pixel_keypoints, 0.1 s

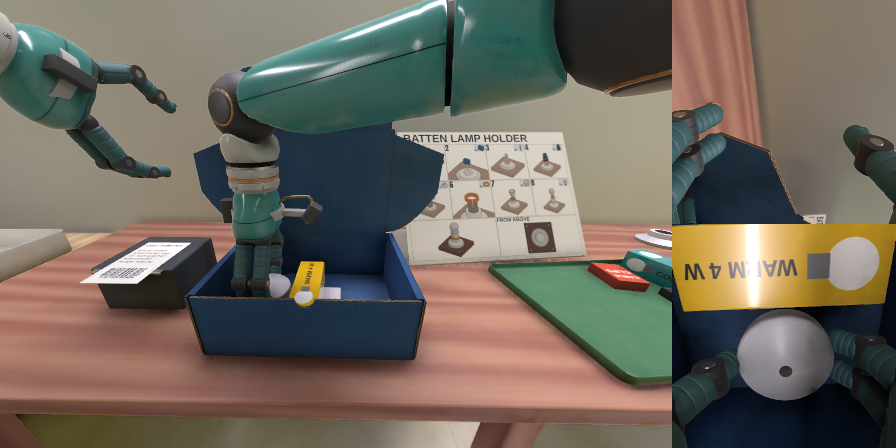R -101 91 337, 0 93 38, -3 38 -93, 58, tips 0 -38 145, 12 37 147, -12 38 147. L -262 -129 332, 18 12 98, 9 -99 10, 84, tips 0 51 146, 12 -50 147, -12 -50 147. Base. Head 2 22. Camera 255, 0 -93 -38

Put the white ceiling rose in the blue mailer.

R422474497438569480426609520t500503500i500497500m500497500 L205276500330318501317421499t500500500i500500500m500500500 B500500500
